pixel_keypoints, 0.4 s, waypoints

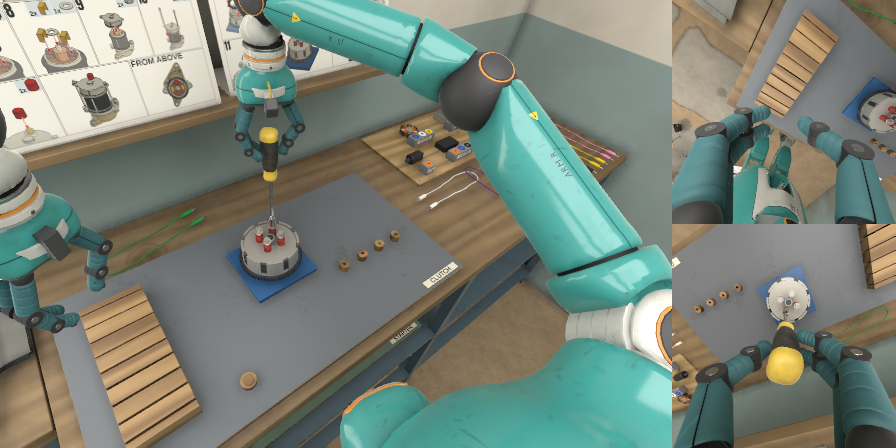R -114 -131 626, -9 68 73, -96 14 -25, 26, tips 0 -22 145, 12 22 147, -12 20 146. L -307 86 431, -9 68 73, 39 -65 66, 30, tips 0 24 145, 12 -23 147, -12 -23 147. Base. Camera 692, 9 -68 -73

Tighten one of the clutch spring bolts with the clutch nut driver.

R429285501442371524423398477t500491500i500507500m500510500 L189505500258586496226630503t500500500i500501500
